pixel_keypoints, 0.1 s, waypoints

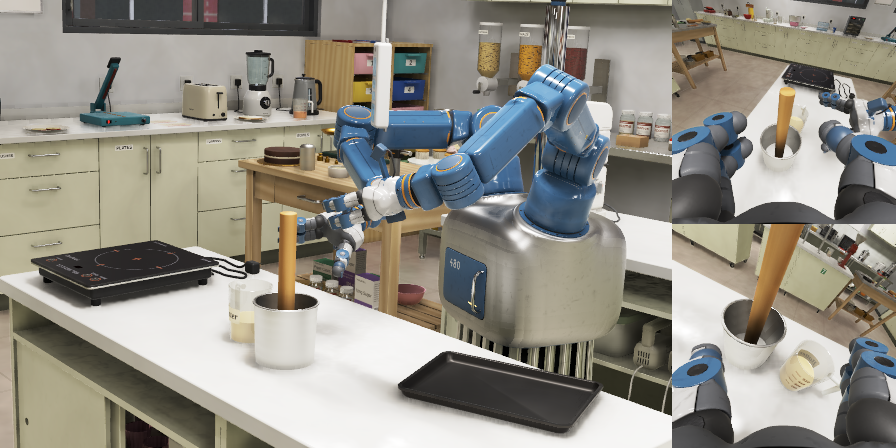R -45 53 1924, -66 49 -57, -75 -48 46, 115, tips 0 -72 116, 15 70 117, -15 70 117. L 22 -33 1710, -81 16 56, 50 -30 81, 66, tips 0 45 116, 15 -43 117, -15 -43 117. Camera 650, 4 -98 -21

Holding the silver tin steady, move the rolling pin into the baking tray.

R538521461506575457470540482t500500500i500500500m500500500 L540480512500470513472482518t500499500i500500500m500500500
